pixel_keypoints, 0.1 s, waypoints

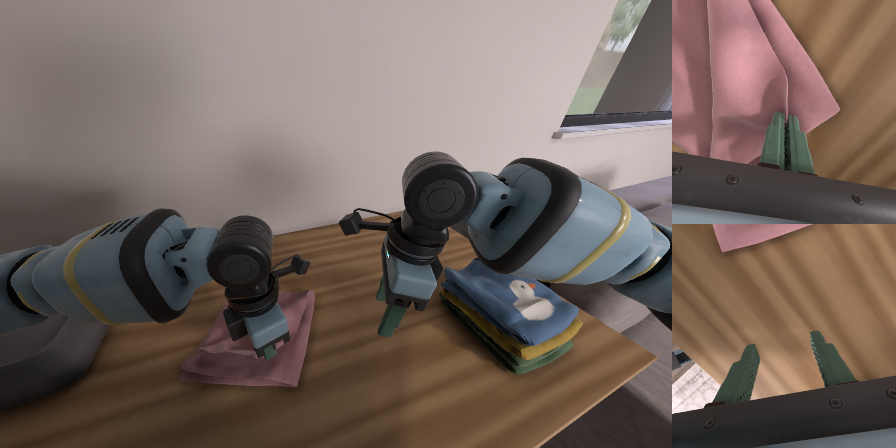R 78 137 355, -16 85 50, 12 -49 86, 55. L -116 214 385, 0 86 50, 57 41 -71, 3. Base. Head 0 30. Camera 1181, 0 -87 -50

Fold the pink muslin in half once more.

R572539499 L419608493433686501430675492 B500500500 E501498
